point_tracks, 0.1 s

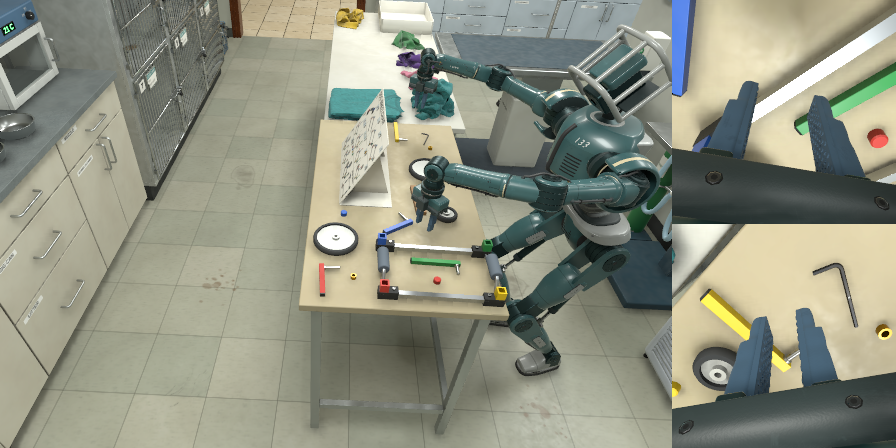R 365 -521 2030, -5 75 66, 86 37 -36, 20. L 282 -3 1481, -4 75 66, 61 54 -58, 39. Base. Camera 1882, 4 -75 -66
0: (423.4, 77.2, 1.951)
1: (414.5, 102.3, 2.037)
2: (422.9, 104.8, 2.023)
10: (430.5, 192.2, 1.402)
11: (430.6, 227.2, 1.464)
12: (417.3, 217.2, 1.498)
base: (0.000, 0.000, 0.000)

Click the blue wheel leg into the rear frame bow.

0: (423.4, 77.3, 1.952)
1: (414.5, 102.3, 2.038)
2: (422.8, 104.9, 2.024)
10: (430.2, 192.1, 1.403)
11: (430.3, 227.1, 1.465)
12: (417.0, 217.1, 1.499)
base: (0.046, -0.007, -0.063)
